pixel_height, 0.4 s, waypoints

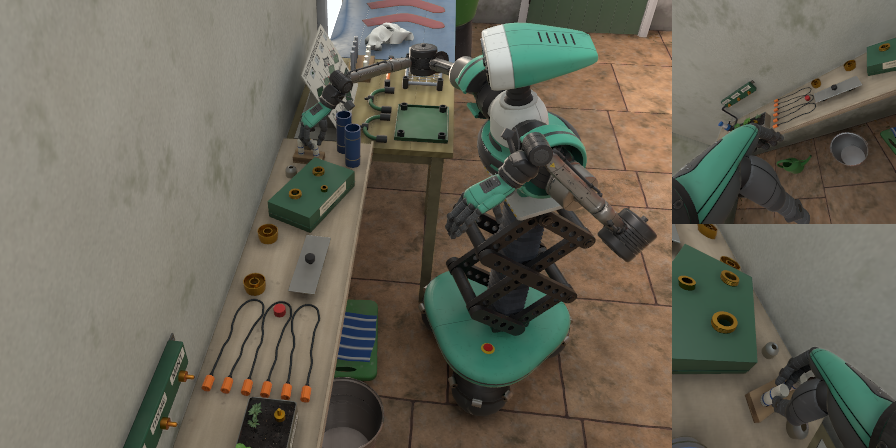R -95 1242 1808, -1 100 1, -91 0 -42, 13, tips 15 33 124, 23 62 125, 6 62 125, -10 41 62, -22 40 56. L 292 982 1104, 0 100 0, 98 0 20, 96, tips 15 12 123, 21 -106 124, 4 -106 125, -13 -107 122, -28 -104 102. Base. Camera 1316, -1 66 75, 100 2 0

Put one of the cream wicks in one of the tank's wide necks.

R314140084500501500487t500503499i501500501m500499500r500500499l500500500 L474222335500499500500
